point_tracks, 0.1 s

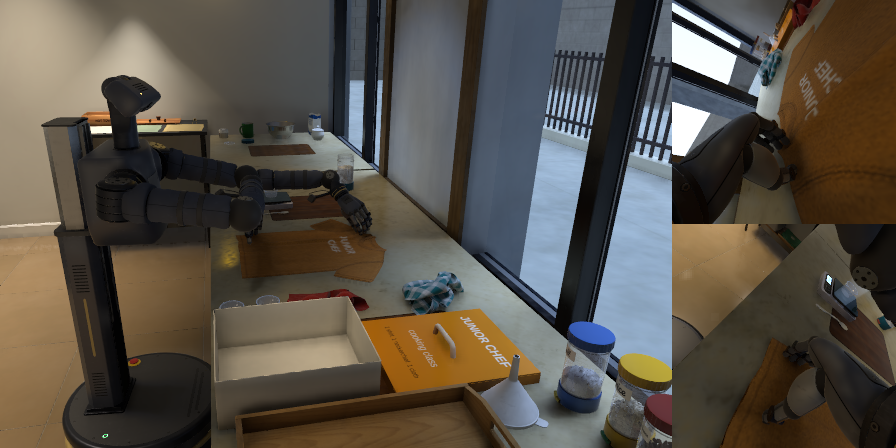R -305 44 1806, 1 97 23, -19 -23 96, 88, tips 15 -5 124, 21 99 126, 5 98 126, -13 99 122, -28 99 105. L 83 23 1885, 41 87 28, -35 -13 93, 32, tips 15 -24 124, 21 -72 125, 4 -72 126, -13 -72 122, -28 -75 109. Base. Camera 707, 1 -94 -35
0: (246.0, 201.9, 1.778)
1: (248.3, 239.5, 1.754)
2: (247.3, 231.8, 1.857)
3: (0.015, -0.005, 0.124)
4: (0.021, 0.099, 0.126)
5: (0.005, 0.098, 0.126)
6: (-0.013, 0.099, 0.122)
7: (-0.028, 0.099, 0.105)
10: (344.2, 200.4, 1.851)
11: (354.8, 228.3, 1.909)
12: (360.5, 230.3, 1.861)
13: (0.015, -0.024, 0.124)
14: (0.021, -0.072, 0.125)
15: (0.004, -0.072, 0.126)
16: (-0.013, -0.072, 0.122)
17: (-0.028, -0.075, 0.109)
base: (0.000, 0.000, 0.000)

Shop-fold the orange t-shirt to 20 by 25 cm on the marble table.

0: (246.3, 201.3, 1.790)
1: (248.5, 238.7, 1.765)
2: (247.5, 231.2, 1.870)
3: (0.015, -0.005, 0.125)
4: (0.021, 0.098, 0.126)
5: (0.004, 0.101, 0.126)
6: (-0.013, 0.098, 0.122)
7: (-0.028, 0.099, 0.106)
10: (343.8, 201.0, 1.861)
11: (353.9, 228.6, 1.922)
12: (360.3, 231.0, 1.867)
13: (0.018, -0.016, 0.125)
15: (0.004, -0.072, 0.125)
